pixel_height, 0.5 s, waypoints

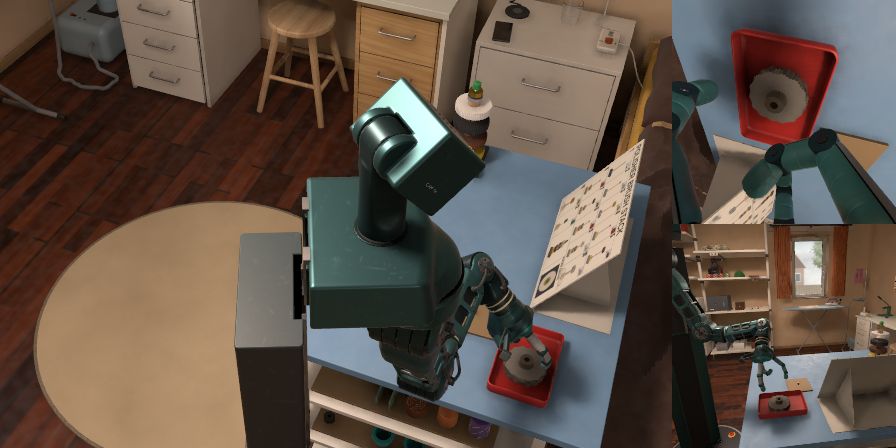R 402 1433 1072, 27 96 9, -71 14 69, 93, tips 0 -73 150, -19 -11 99, -60 35 153. Base. Camera 1545, 1 70 71, 100 -1 0

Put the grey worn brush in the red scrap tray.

R497356160500500500501t500500501i500500500m500500500 B500500500
